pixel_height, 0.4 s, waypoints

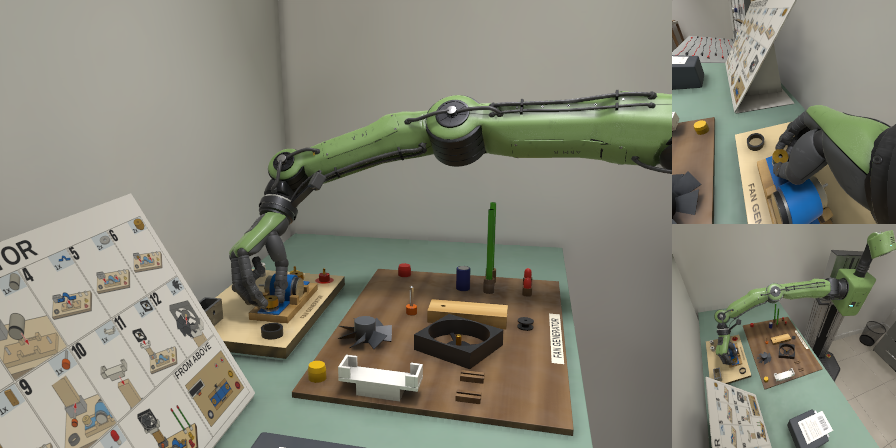R -118 371 921, 23 91 -35, -84 0 -54, 15, tips 14 31 124, 24 62 126, 5 59 124, -10 43 56. Base. Camera 428, -1 27 96, 100 3 0

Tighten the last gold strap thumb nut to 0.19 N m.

R268297057496504498486t503523492i498487496m501492497r500500501 B500500500
